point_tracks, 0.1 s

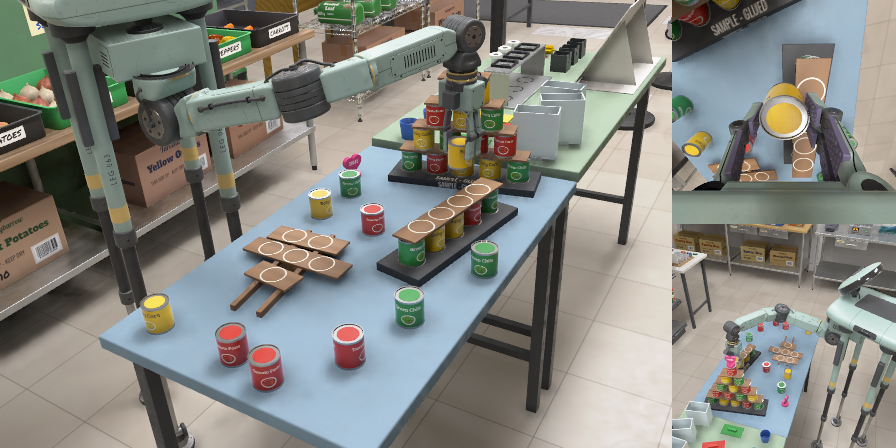R 272 -171 1491, 7 87 49, 71 30 -63, 52. Base. Camera 769, -8 -87 -48
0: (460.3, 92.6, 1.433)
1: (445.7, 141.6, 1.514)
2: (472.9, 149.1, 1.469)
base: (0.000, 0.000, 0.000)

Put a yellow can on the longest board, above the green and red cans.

0: (473.5, 102.7, 1.417)
1: (460.3, 152.3, 1.496)
2: (484.8, 158.9, 1.456)
